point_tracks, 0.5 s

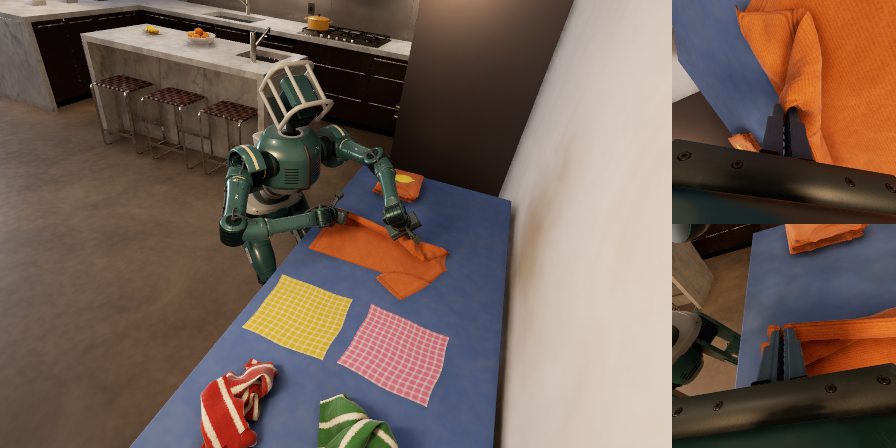R 15 -47 1569, 30 -12 95, 92 29 -26, 3. L 270 40 1457, 39 35 86, -85 49 19, 4. Base. Camera 1761, 10 -81 -57
0: (329.2, 213.9, 1.455)
1: (336.0, 210.2, 1.572)
2: (341.5, 211.9, 1.566)
10: (400.9, 222.6, 1.355)
11: (406.0, 235.6, 1.460)
12: (411.8, 232.4, 1.455)
base: (0.000, 0.000, 0.000)

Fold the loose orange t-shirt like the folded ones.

0: (334.0, 203.9, 1.471)
1: (340.1, 202.4, 1.589)
2: (345.2, 203.9, 1.583)
10: (409.8, 204.6, 1.366)
11: (412.3, 219.0, 1.472)
12: (417.4, 216.6, 1.469)
